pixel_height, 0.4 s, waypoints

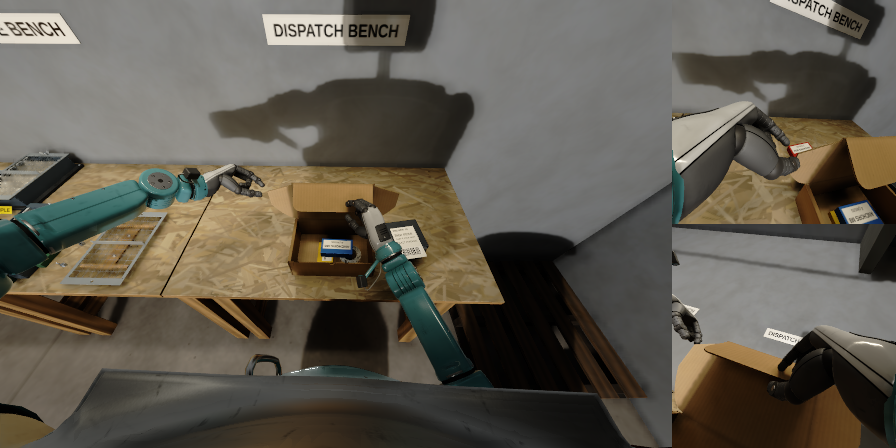R 35 443 401, -56 35 75, 1 -91 42, 11, tips 16 27 124, 16 64 125, 6 43 74. L -216 426 469, 82 57 3, 4 0 -100, 11, tips 15 -29 124, 16 -66 125, 6 -44 74. Base. Head 2 51. Camera 643, 0 78 63, 100 0 0

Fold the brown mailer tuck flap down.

R351213234498500501501t500499500i500500500m500500500 L258188217500500500501t500500500i500500500m500500500
